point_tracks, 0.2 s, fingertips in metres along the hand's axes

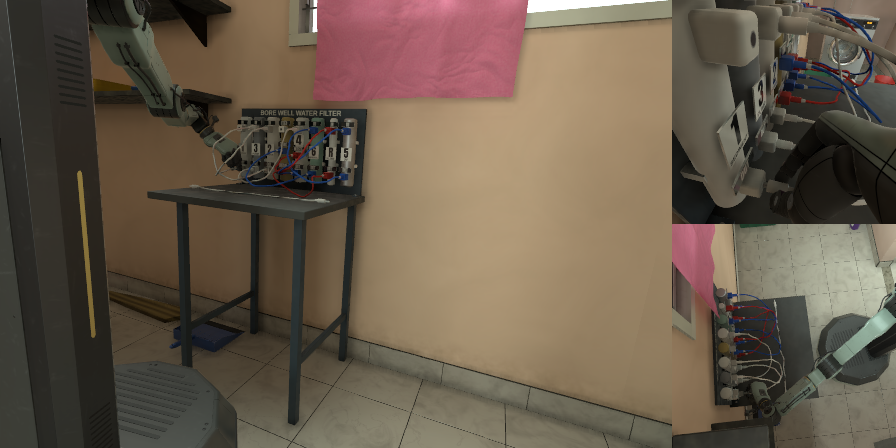R -431 -244 1536, 14 76 63, 86 22 -46, 2, tips 17 41 148, 21 69 151, 8 54 75, -13 52 67. Base. Camera 887, 5 -98 -20
0: (225.2, 140.6, 1.460)
1: (232.7, 165.6, 1.541)
2: (236.4, 166.4, 1.531)
3 thumb: (0.017, 0.041, 0.148)
4 index: (0.021, 0.069, 0.151)
5 middle: (0.008, 0.054, 0.075)
6 ring: (-0.013, 0.052, 0.067)
base: (0.000, 0.000, 0.000)

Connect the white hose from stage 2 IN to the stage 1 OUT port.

0: (225.1, 140.6, 1.461)
1: (232.5, 165.6, 1.542)
2: (236.4, 166.4, 1.532)
3 thumb: (0.017, 0.040, 0.148)
4 index: (0.022, 0.069, 0.151)
